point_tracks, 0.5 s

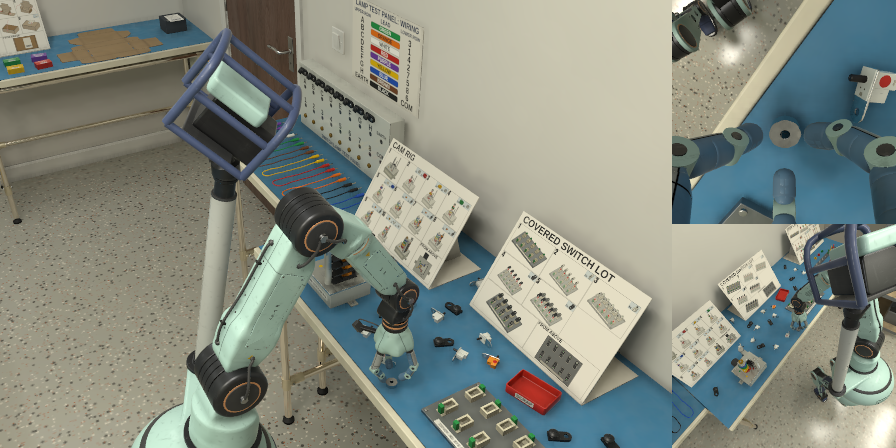R 133 355 1700, -1 83 55, 80 -33 50, 36, tips 0 -26 146, 23 12 146, -22 13 146. Base. Camera 1284, -1 -83 -55
0: (393.2, 333.8, 1.634)
1: (381.7, 376.3, 1.686)
2: (399.4, 366.2, 1.714)
3: (0.000, -0.026, 0.146)
4: (0.023, 0.012, 0.146)
5: (-0.022, 0.013, 0.146)
base: (0.000, 0.000, 0.000)

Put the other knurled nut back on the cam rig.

0: (392.5, 338.8, 1.644)
1: (381.6, 380.9, 1.697)
2: (399.1, 370.7, 1.724)
3: (0.000, -0.025, 0.147)
